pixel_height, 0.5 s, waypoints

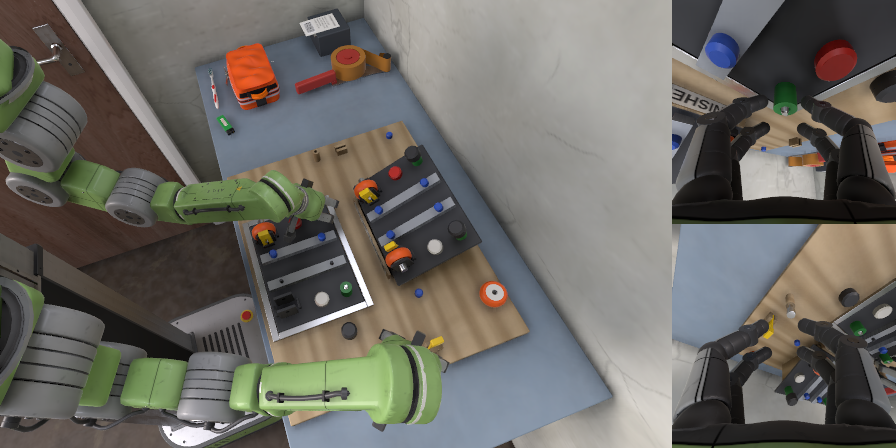R 71 698 124, 15 95 27, -88 0 48, 32, tips 19 -24 146, 18 24 147, -18 23 146, -18 -23 147. L -105 798 503, 21 86 46, -90 -1 43, 36, tips 18 26 146, 18 -26 146, -18 -25 147, -18 25 147. Base. Camera 856, -7 87 49, 100 8 0

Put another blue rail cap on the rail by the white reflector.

R409357158500500500501t500500501i500500500m500500500r500500500 L320193090500504500495t500497500i500504500m500503499r500497499 B500500500
